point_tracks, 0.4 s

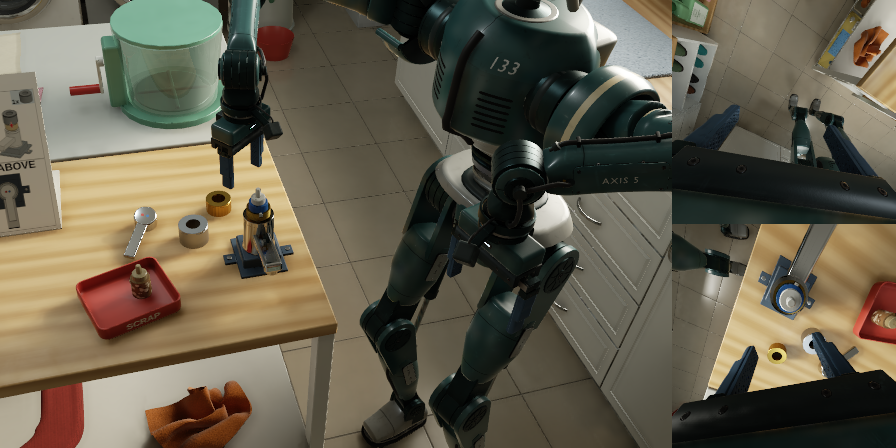R -170 -98 1382, -6 75 66, -54 53 -65, 71. L 200 96 1026, -7 75 66, -56 -57 59, 110. Base. Camera 1023, 7 -75 -66
0: (240.3, 114.0, 1.303)
1: (256.7, 157.4, 1.412)
2: (225.6, 181.7, 1.353)
10: (501.8, 227.8, 0.947)
11: (451.7, 264.6, 1.065)
12: (517.0, 325.2, 0.988)
base: (0.000, 0.000, 0.000)

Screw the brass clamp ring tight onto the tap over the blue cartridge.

0: (216.9, 118.6, 1.396)
1: (228.6, 157.0, 1.509)
2: (210.3, 184.0, 1.443)
10: (501.8, 227.7, 0.947)
11: (451.6, 264.5, 1.065)
12: (516.9, 325.0, 0.988)
